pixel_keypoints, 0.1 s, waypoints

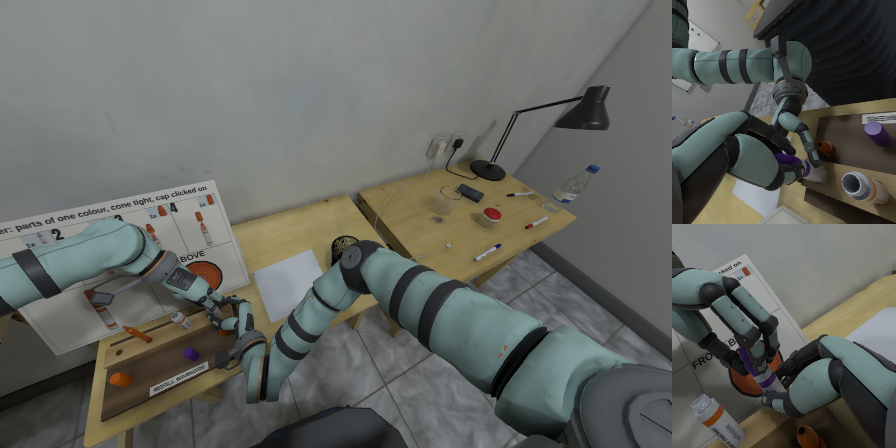R -281 201 528, -96 -6 28, 24 -71 66, 13, tips 15 24 104, 18 50 106, 4 50 104. L -286 176 495, -6 64 77, -97 -21 10, 12, tips 16 -28 105, 18 -52 105, 4 -52 105. Base. Camera 614, 8 -67 -74

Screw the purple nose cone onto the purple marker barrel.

R423639499377632507383619491t500519494i499487494m500496498 L346580500367614499376618501t496494498i500502500m500502499 B500500500
